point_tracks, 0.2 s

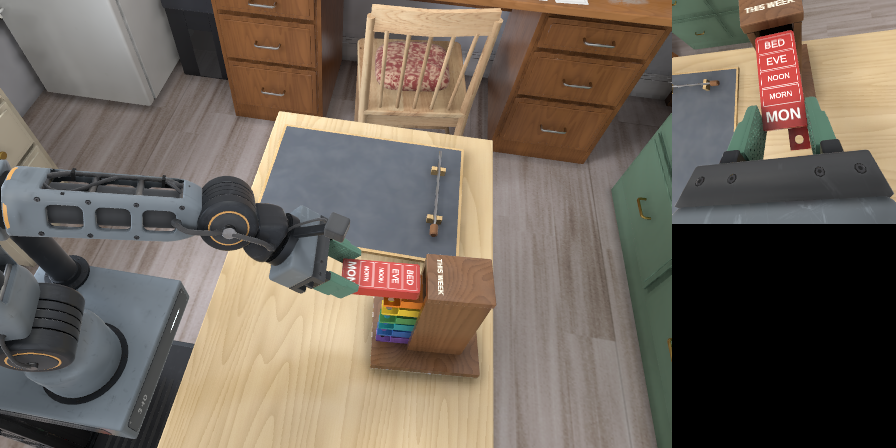R 13 66 669, 76 42 49, -9 82 -56, 45. Base. Camera 809, 1 -56 -83
0: (273.3, 234.9, 0.611)
1: (345.9, 250.2, 0.688)
2: (342.0, 290.9, 0.651)
base: (0.000, 0.000, 0.000)

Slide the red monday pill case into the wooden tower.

0: (275.5, 235.4, 0.611)
1: (347.7, 252.5, 0.686)
2: (344.3, 289.5, 0.653)
